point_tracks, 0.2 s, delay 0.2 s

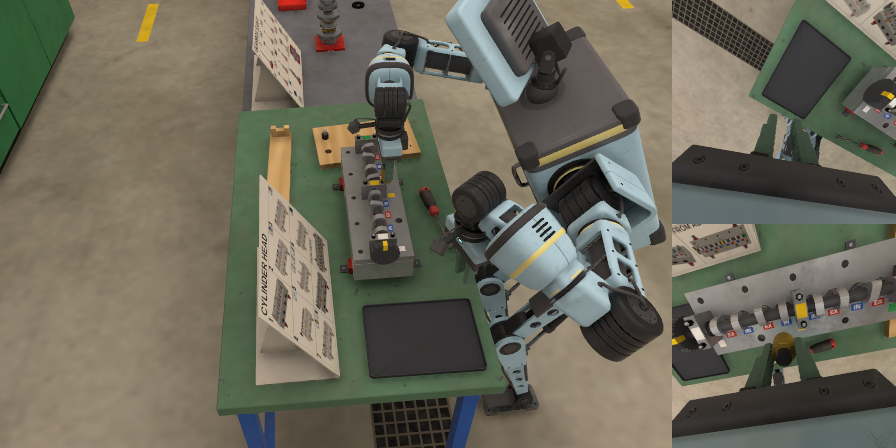R 131 -133 1508, 4 69 72, -7 -72 69, 29. L 255 96 1184, 4 69 72, -38 -66 65, 21. Base. Camera 1229, -4 -69 -72
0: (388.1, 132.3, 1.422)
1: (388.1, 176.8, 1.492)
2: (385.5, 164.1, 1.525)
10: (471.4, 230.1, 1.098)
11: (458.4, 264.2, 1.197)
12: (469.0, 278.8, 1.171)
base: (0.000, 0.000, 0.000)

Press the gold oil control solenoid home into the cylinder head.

0: (401.4, 160.1, 1.410)
1: (399.9, 199.7, 1.490)
2: (398.7, 194.2, 1.504)
10: (471.6, 230.2, 1.097)
11: (458.6, 264.2, 1.197)
12: (469.1, 278.8, 1.171)
